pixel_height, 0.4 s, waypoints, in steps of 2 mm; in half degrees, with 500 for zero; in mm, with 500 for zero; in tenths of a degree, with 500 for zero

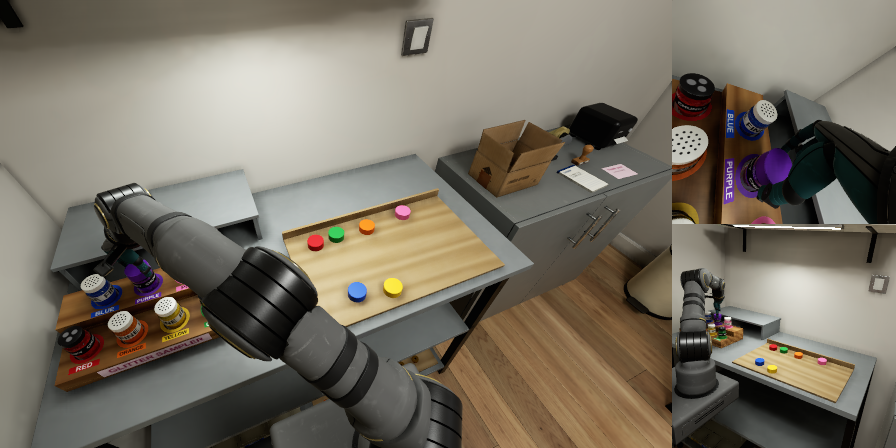R -406 508 378, 7 100 0, -91 6 41, 32, tips 13 8 105, 13 69 105, 6 36 56. Base. Camera 1485, 0 71 70, 100 0 0

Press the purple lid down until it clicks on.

R131262497500500500502t500499500i500502500m500500506 B500500500
